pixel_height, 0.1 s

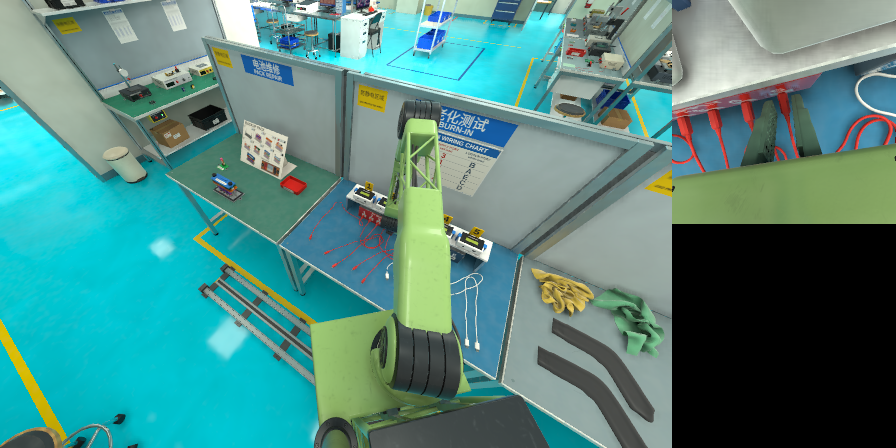R 332 1051 772, 27 87 42, 83 1 -55, 21. Base. Head -10 52. Camera 1088, 0 79 62, 100 0 0

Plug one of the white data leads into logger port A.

R391231057500500500500 B500500500
